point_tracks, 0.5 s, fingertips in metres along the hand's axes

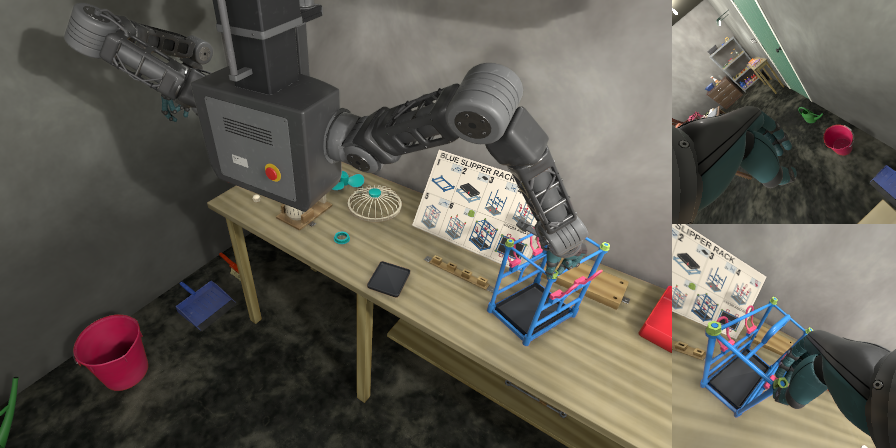R 535 115 1075, 2 77 63, 77 -41 48, 14, tips 15 31 124, 24 60 125, 6 61 125, -10 40 66. L -525 -364 1466, 2 78 63, 77 -41 48, 26, tips 15 -26 124, 24 -68 126, 6 -67 125, -10 -40 66. Base. Camera 1078, -3 -78 -63
0: (568.5, 232.6, 0.999)
1: (549.2, 272.9, 1.067)
2: (556.6, 266.5, 1.084)
3 thumb: (0.015, 0.031, 0.124)
4 index: (0.024, 0.060, 0.125)
5 middle: (0.006, 0.061, 0.125)
6 ring: (-0.010, 0.040, 0.066)
10: (169.1, 79.2, 1.390)
11: (184.9, 112.4, 1.477)
12: (171.7, 116.5, 1.455)
13 thumb: (0.015, -0.026, 0.124)
14 index: (0.024, -0.068, 0.126)
15 middle: (0.006, -0.067, 0.125)
16 ring: (-0.010, -0.040, 0.066)
base: (0.000, 0.000, 0.000)

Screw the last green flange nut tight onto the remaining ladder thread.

0: (568.2, 232.1, 1.000)
1: (549.0, 269.9, 1.074)
2: (556.5, 268.8, 1.077)
3 thumb: (0.016, 0.040, 0.122)
4 index: (0.023, 0.056, 0.124)
5 middle: (0.006, 0.055, 0.124)
6 ring: (-0.010, 0.040, 0.063)
10: (169.1, 79.1, 1.391)
11: (184.9, 112.3, 1.478)
12: (171.7, 116.4, 1.455)
13 thumb: (0.015, -0.025, 0.124)
15 middle: (0.006, -0.068, 0.125)
16 ring: (-0.010, -0.041, 0.065)
